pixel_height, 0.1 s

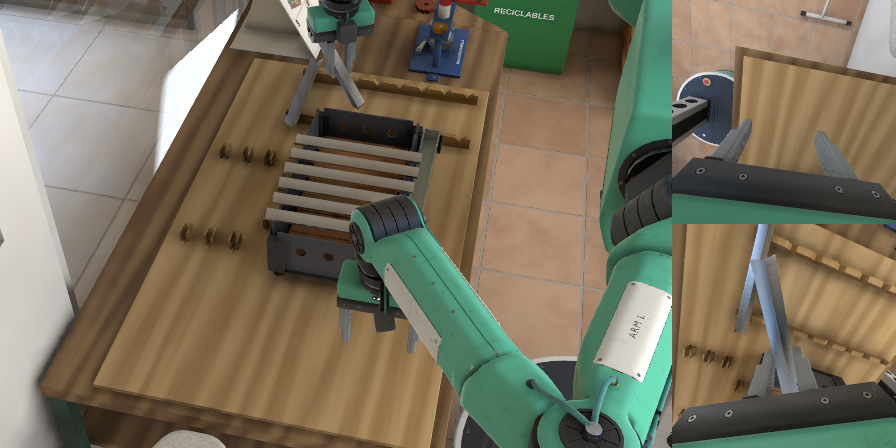R 24 967 1383, -1 100 0, 95 1 30, 23. L 78 979 767, 1 100 0, -98 1 21, 80. Base. Camera 1121, 1 71 71, 100 -2 0

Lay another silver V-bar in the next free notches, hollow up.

R341072155500482499477 L378336142 B500500500
